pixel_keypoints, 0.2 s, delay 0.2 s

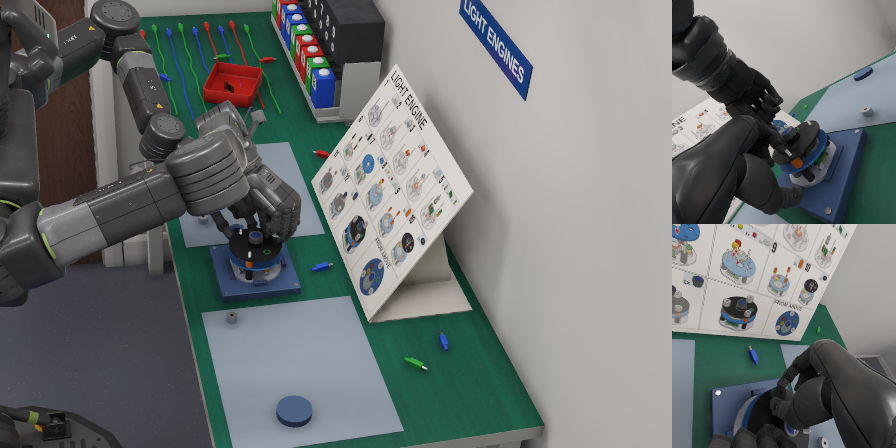R -103 17 1887, -6 81 58, 91 28 -29, 5, tips 15 32 124, 16 60 125, 7 43 72, -10 40 64, -21 39 57. L -172 12 1922, 39 87 29, -74 10 66, 28, tips 15 -17 125, 15 -77 125, 6 -44 75, -10 -40 66, -21 -39 60. Base. Camera 1246, 8 -79 -60

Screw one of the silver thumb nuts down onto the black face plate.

R443427501439508502442517499t502512497i501491497m500500495r500500495l500500498 L376422501396511500412508502t500500500i501505500m500500500r500500500l500500500 B500500500
